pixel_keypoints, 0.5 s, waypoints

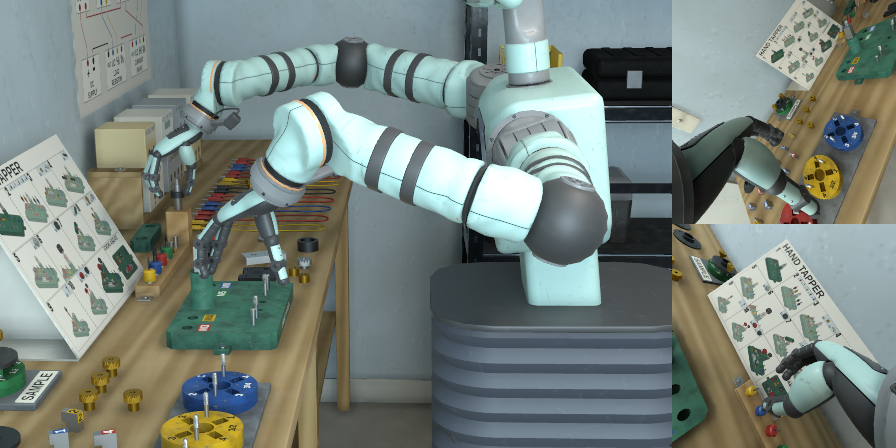R -279 -58 1914, 1 97 26, -96 8 -25, 34, tips 12 16 105, 20 63 105, 5 62 105. L -107 57 1321, 1 97 26, 91 9 -40, 81, tips 13 10 103, 18 -89 104, 3 -90 105. Base. Camera 617, -1 -97 -26

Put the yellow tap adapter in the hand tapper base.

R309442519326540518299544519t500500500i500499500m500500500 L405422500t500500500 B500500500
